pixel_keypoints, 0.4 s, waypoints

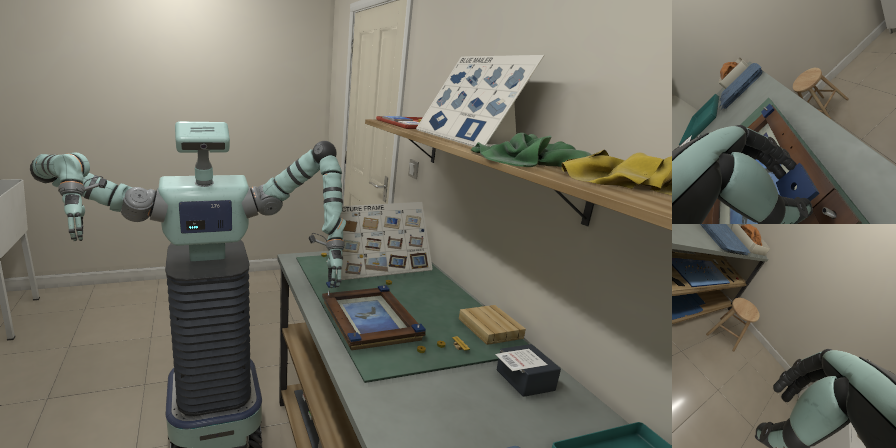R -735 29 1275, -5 94 32, 32 32 -89, 33, tips 13 17 105, 20 62 105, 6 62 105. L -13 204 1558, -13 95 29, -30 -32 90, 29, tips 13 -17 105, 20 -58 106, 5 -60 104. Base. Camera 1635, 5 -94 -33

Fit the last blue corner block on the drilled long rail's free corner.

R238454499246510496242519502t500500499i500500501m500500500 L500539499494583494497589505t502487497i499509498m501504499 B476494499
